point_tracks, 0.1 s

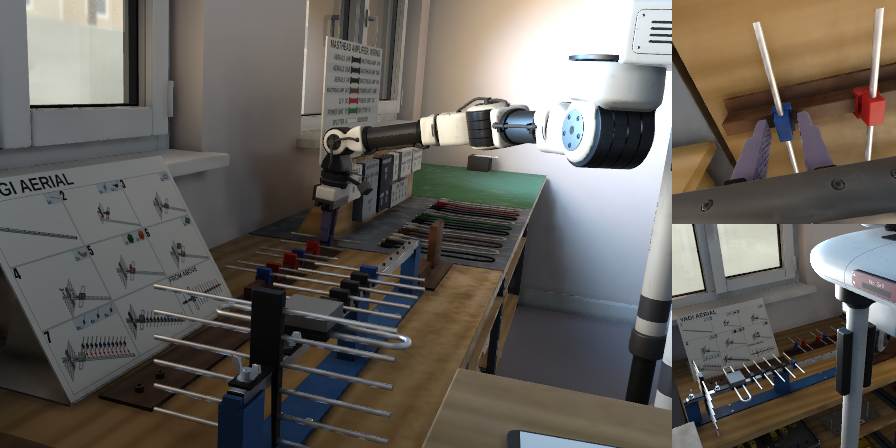R -22 24 1585, -15 96 24, -33 18 -93, 29. Base. Camera 410, 6 -98 -21
0: (333.3, 184.2, 1.556)
1: (329.4, 231.1, 1.608)
2: (322.4, 235.2, 1.562)
base: (0.000, 0.000, 0.000)

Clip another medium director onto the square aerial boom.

0: (333.6, 184.1, 1.557)
1: (327.5, 232.3, 1.594)
2: (324.6, 233.9, 1.576)
